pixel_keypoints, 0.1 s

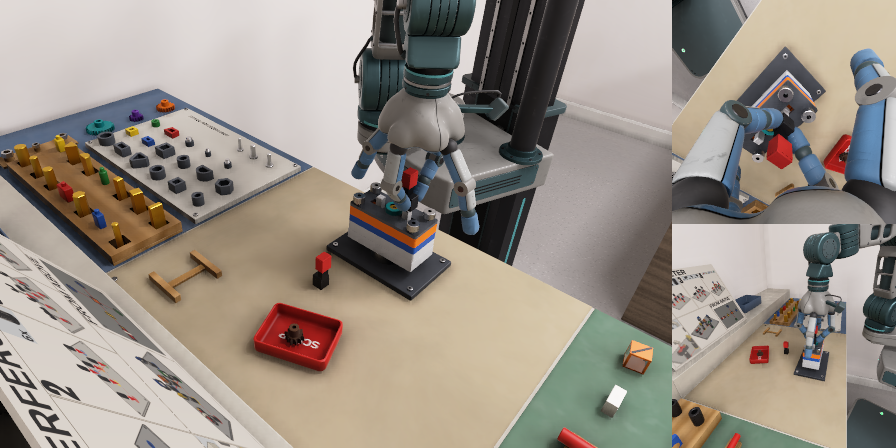R 107 -41 736, -3 80 60, -68 42 -60, 12, tips 0 -15 156, 98 0 155, 0 16 157, -98 0 156. Base. Camera 537, 3 -80 -60

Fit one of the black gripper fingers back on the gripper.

R584347504577457499569465509t500512494i500500500m500480489r500500500 B500500500
